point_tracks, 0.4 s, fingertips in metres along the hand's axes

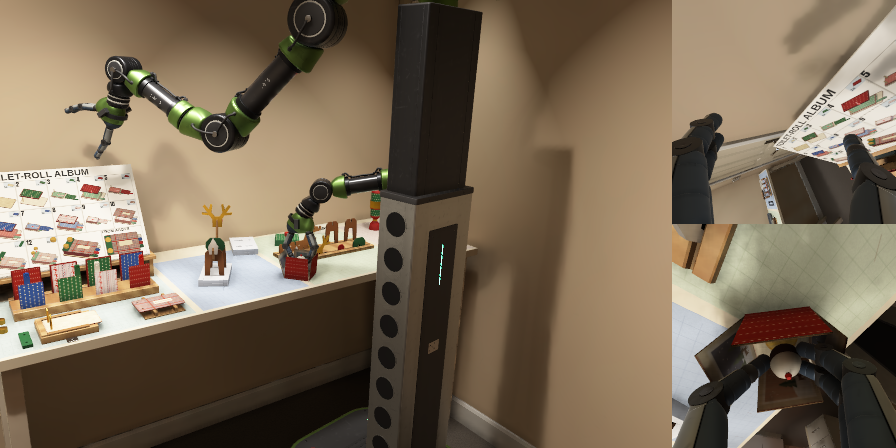R -116 115 1753, 0 100 7, 97 2 -25, 27, tips 0 -23 145, 12 22 146, -12 21 147. L -733 -269 1574, -82 42 39, 48 87 7, 126, tips 0 75 145, 12 -74 147, -12 -74 147. Base. Camera 641, 4 -96 -27
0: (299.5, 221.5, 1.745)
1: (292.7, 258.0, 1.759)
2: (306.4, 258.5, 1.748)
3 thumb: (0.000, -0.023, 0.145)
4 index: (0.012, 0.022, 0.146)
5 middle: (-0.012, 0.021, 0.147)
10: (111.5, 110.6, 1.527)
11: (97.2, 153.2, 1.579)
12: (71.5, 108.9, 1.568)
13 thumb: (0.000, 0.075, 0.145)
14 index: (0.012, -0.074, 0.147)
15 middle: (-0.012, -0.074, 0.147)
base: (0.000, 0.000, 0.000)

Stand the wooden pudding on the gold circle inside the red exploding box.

0: (299.5, 230.2, 1.753)
1: (294.8, 266.5, 1.766)
2: (304.2, 266.9, 1.758)
3 thumb: (0.000, -0.014, 0.143)
4 index: (0.012, 0.016, 0.145)
5 middle: (-0.012, 0.014, 0.145)
